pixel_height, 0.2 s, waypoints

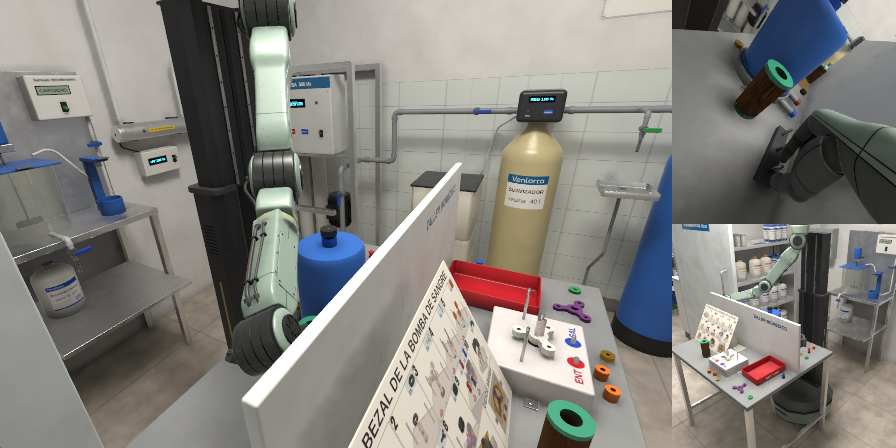R -20 523 427, 16 98 -9, 49 0 87, 9, tips 19 36 149, 21 75 150, 8 53 90, -14 49 80. Base. Camera 576, -2 38 92, 100 5 0

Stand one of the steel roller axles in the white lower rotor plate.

R338400054500500500497t500503500i500499500m500500500r500500500 B500500500
